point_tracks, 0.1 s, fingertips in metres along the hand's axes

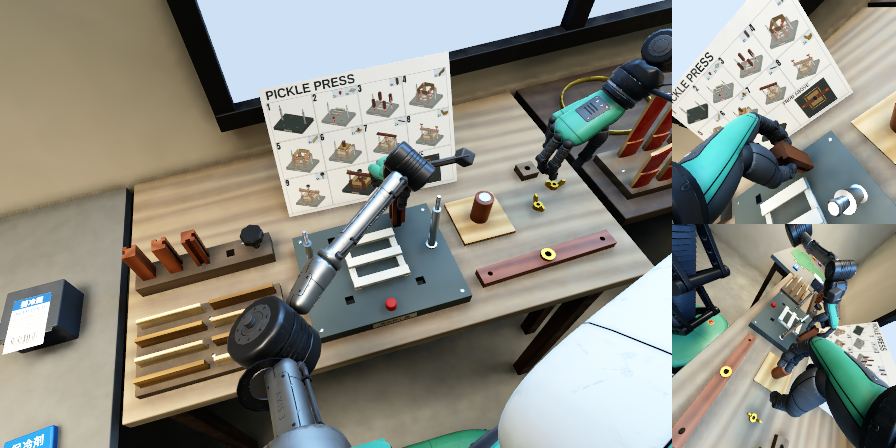R 420 -104 767, 10 58 81, -96 28 -9, 38, tips 15 20 124, 24 73 126, 6 73 125, -10 40 66, -21 39 59. L 129 -58 870, 10 59 80, 19 78 -60, 26, tips 15 -26 125, 24 -67 125, 6 -66 125, -10 -43 56, -22 -42 51. Base. Camera 796, -10 -58 -81
0: (589.1, 114.2, 0.670)
1: (577.8, 161.8, 0.769)
2: (549.1, 170.4, 0.764)
3 thumb: (0.015, 0.020, 0.124)
4 index: (0.024, 0.073, 0.126)
5 middle: (0.006, 0.073, 0.125)
6 ring: (-0.010, 0.040, 0.066)
7 little: (-0.021, 0.039, 0.059)
10: (398.0, 153.2, 0.774)
11: (399.9, 203.3, 0.857)
12: (393.8, 187.2, 0.884)
13 thumb: (0.015, -0.026, 0.125)
14 index: (0.024, -0.067, 0.125)
15 middle: (0.006, -0.066, 0.125)
16 ring: (-0.010, -0.043, 0.056)
17 little: (-0.022, -0.042, 0.051)
base: (0.000, 0.000, 0.000)

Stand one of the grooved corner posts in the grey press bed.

0: (589.3, 114.2, 0.669)
1: (577.9, 161.9, 0.769)
2: (549.3, 170.4, 0.764)
10: (393.9, 143.7, 0.753)
11: (396.9, 197.7, 0.832)
12: (389.5, 178.0, 0.865)
13 thumb: (0.015, -0.020, 0.125)
14 index: (0.024, -0.073, 0.125)
15 middle: (0.006, -0.072, 0.125)
16 ring: (-0.010, -0.042, 0.056)
17 little: (-0.022, -0.041, 0.052)
